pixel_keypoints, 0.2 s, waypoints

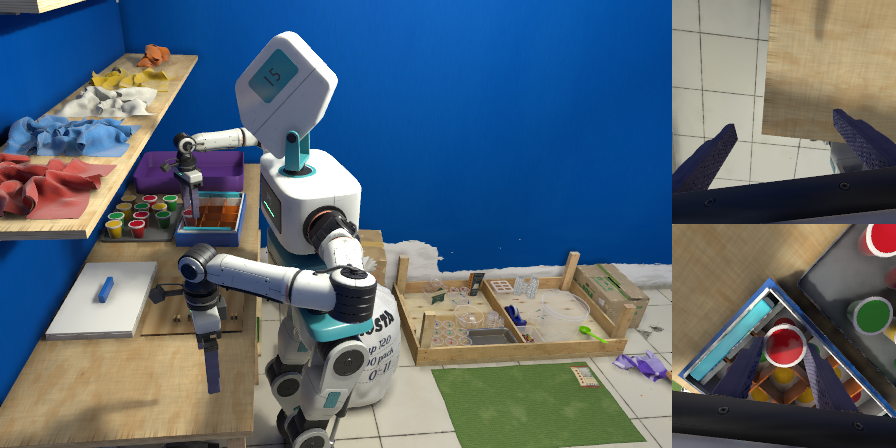R -525 -46 1844, -4 88 47, -66 -38 65, 55. L -275 302 1093, -5 88 47, -37 -45 81, 128. Base. Camera 956, 5 -88 -47

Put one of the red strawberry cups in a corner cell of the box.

R353443506361492508352483504 L368642500 B500500500
